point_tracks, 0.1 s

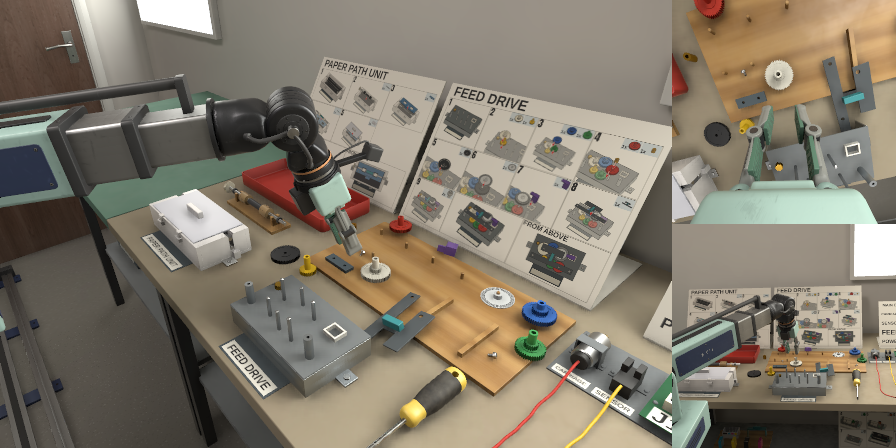R 17 25 775, 34 73 59, 42 44 -79, 28. Base. Camera 512, -4 -87 -50
0: (319.1, 180.5, 0.705)
1: (339.3, 231.6, 0.794)
2: (352.2, 245.2, 0.756)
base: (0.000, 0.000, 0.000)

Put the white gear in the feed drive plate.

0: (339.8, 187.4, 0.734)
1: (357.2, 236.0, 0.824)
2: (370.3, 249.4, 0.785)
